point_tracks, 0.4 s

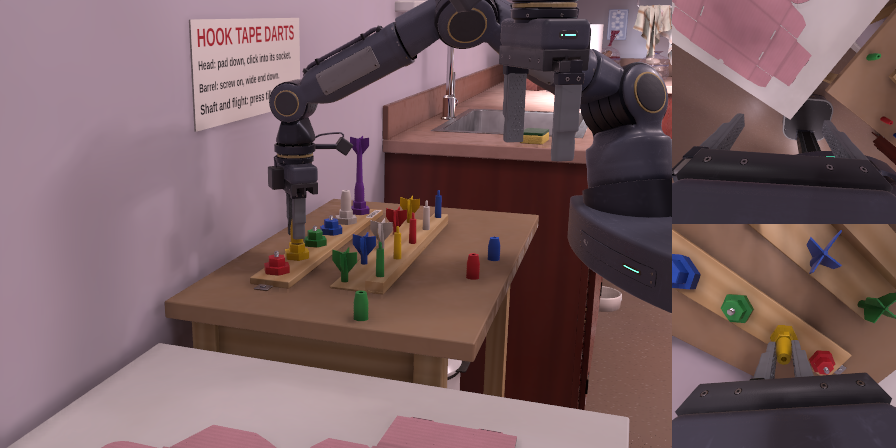R -69 10 1379, 1 97 25, 33 24 -91, 21. L 208 -88 819, 1 97 26, -18 -25 95, 110. Camera 1266, 0 -97 -26
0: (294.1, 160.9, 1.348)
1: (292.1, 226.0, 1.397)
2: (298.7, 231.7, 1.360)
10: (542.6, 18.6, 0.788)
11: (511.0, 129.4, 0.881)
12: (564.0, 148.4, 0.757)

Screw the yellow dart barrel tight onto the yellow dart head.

0: (294.1, 161.4, 1.349)
1: (299.6, 225.2, 1.405)
2: (291.2, 233.5, 1.353)
10: (542.6, 18.6, 0.788)
11: (511.0, 129.5, 0.881)
12: (564.0, 148.4, 0.757)
